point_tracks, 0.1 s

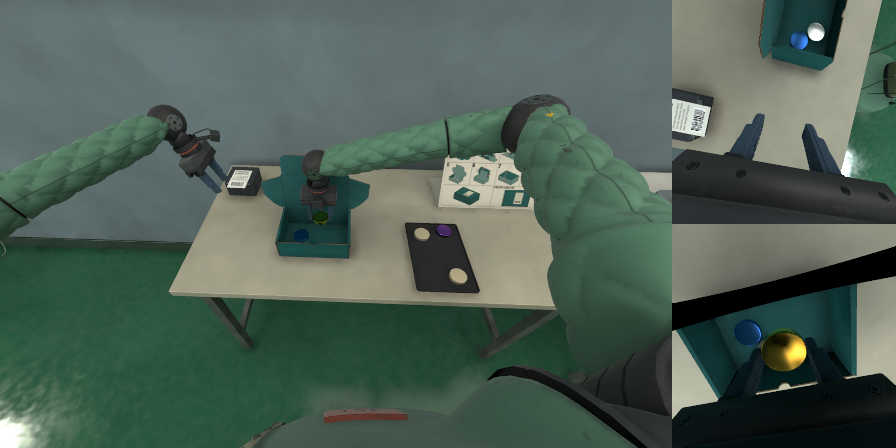R -53 -27 891, 0 66 75, 100 3 -2, 55. L -364 -129 817, 34 63 70, -4 75 -66, 51. Base. Head -12 48. Camera 1552, 0 -66 -75
0: (317.7, 188.5, 0.801)
1: (308.6, 214.8, 0.892)
2: (330.3, 215.5, 0.890)
10: (191.2, 150.4, 0.733)
11: (215.1, 189.4, 0.794)
12: (222.6, 174.9, 0.840)
base: (0.000, 0.000, 0.000)
head: (-0.211, 0.838)

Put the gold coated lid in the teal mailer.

0: (317.7, 189.6, 0.805)
1: (310.0, 215.8, 0.895)
2: (328.9, 216.3, 0.894)
